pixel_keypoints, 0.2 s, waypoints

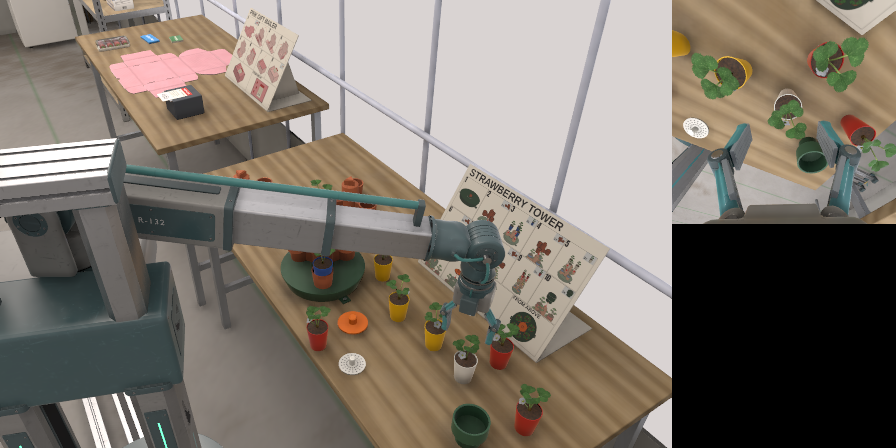R 271 221 1192, 1 80 60, 89 26 -37, 78. Base. Camera 1729, -2 -81 -59

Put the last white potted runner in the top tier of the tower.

R641598498610651498657674498 B500500500
